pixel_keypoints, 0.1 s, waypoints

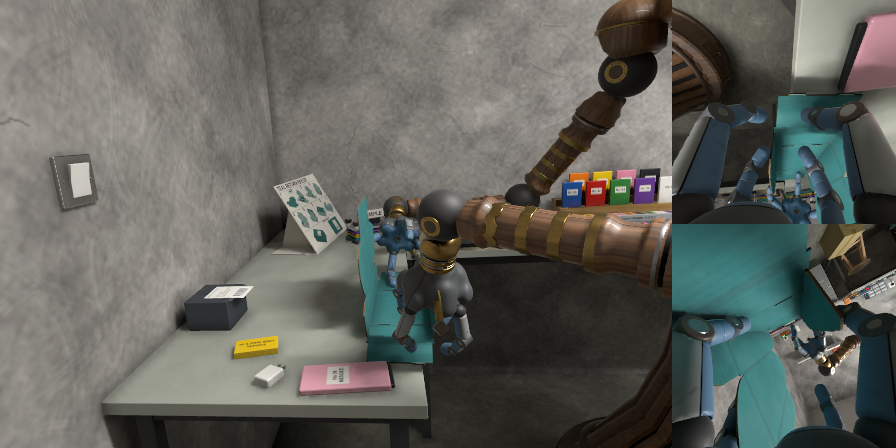R 176 104 1141, -7 55 -83, 18 -81 -55, 143, tips 0 -75 179, 92 -1 178, 0 88 179, -91 0 179. L 180 211 819, 4 80 60, -77 41 -48, 72, tips 0 45 179, 45 0 179, 0 -46 179, -45 0 179. Base. Camera 1236, -8 -97 -21

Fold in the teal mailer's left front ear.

R560521500554598507573515491t500462494i497501501m500500500r500501500 L596594501573680499606639502t500499501i500500500m500500500r500500500 B501500500
